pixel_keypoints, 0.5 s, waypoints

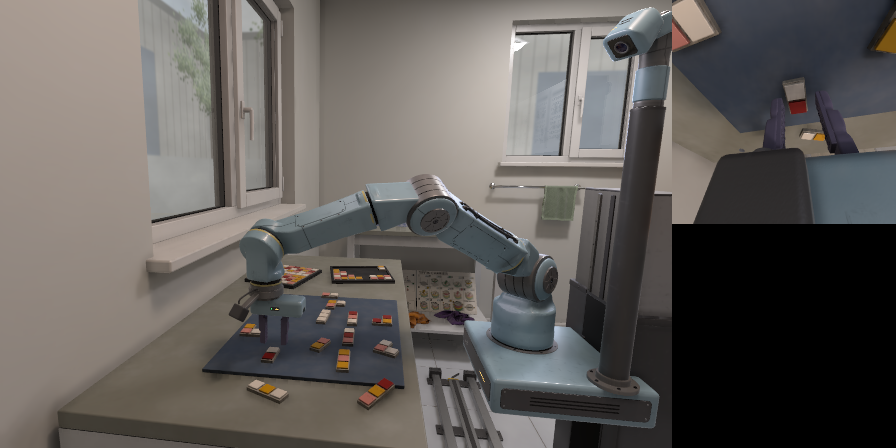R -142 231 761, -2 99 15, 99 4 -15, 32. Base. Camera 386, 1 -99 -15

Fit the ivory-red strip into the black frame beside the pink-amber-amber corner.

R430595502418676503441681502 B500500500
